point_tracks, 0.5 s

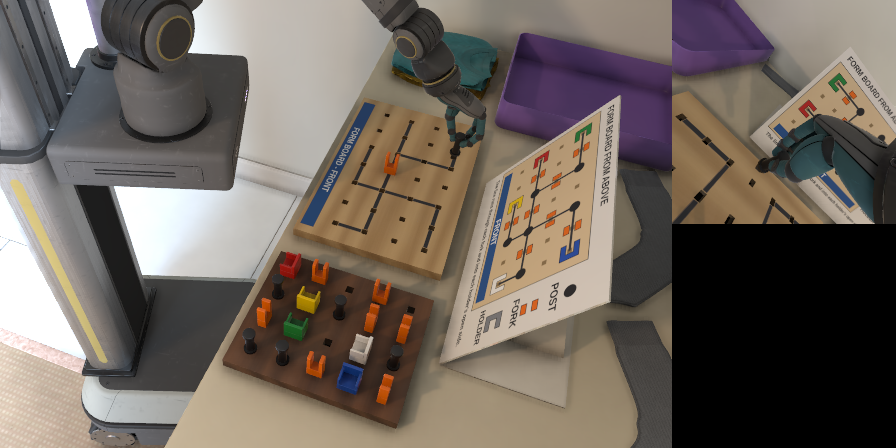R 223 -157 1061, -6 65 76, 94 29 -17, 6, tips 13 30 104, 18 48 106, 4 49 105. Base. Camera 1573, 6 -65 -76
0: (474.3, 81.1, 0.970)
1: (451.5, 134.7, 1.063)
2: (465.4, 138.4, 1.059)
3: (0.013, 0.030, 0.104)
4: (0.018, 0.048, 0.106)
5: (0.004, 0.049, 0.105)
base: (0.000, 0.000, 0.000)

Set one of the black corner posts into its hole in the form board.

0: (470.7, 92.2, 1.024)
1: (451.0, 142.5, 1.117)
2: (461.2, 145.3, 1.113)
3: (0.014, 0.039, 0.102)
4: (0.017, 0.041, 0.103)
5: (0.004, 0.046, 0.104)
